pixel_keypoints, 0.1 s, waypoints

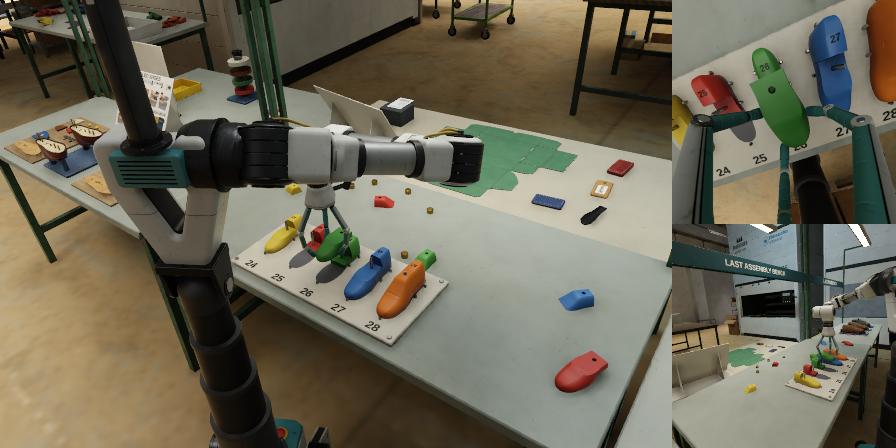R -25 64 1423, 10 82 56, -2 57 -82, 67, tips 0 -38 199, 37 21 200, -33 20 199. Base. Camera 954, -10 -82 -57

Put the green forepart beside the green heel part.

R483485505488528500487552509t501508499i483490497m513495497 B500500500
